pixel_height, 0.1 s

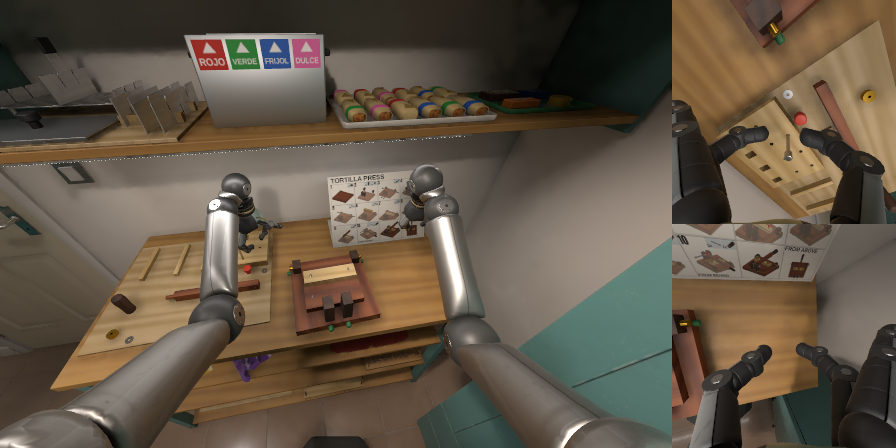R 268 495 557, 21 92 33, 94 -28 17, 27, tips 0 -23 145, 23 101 130, 0 22 147, -23 101 131. L -275 569 543, 1 100 2, -46 2 -89, 32, tips 0 26 129, 23 -101 131, 0 -24 130, -23 -102 130. Base. Head 0 41. Camera 726, 0 66 75, 100 0 0

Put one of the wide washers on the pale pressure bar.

R416224231500500500499t500500500i500502498m500500500r500502498 L257244150500500500499t500500500i500497498m500501500r500498499 B500500500
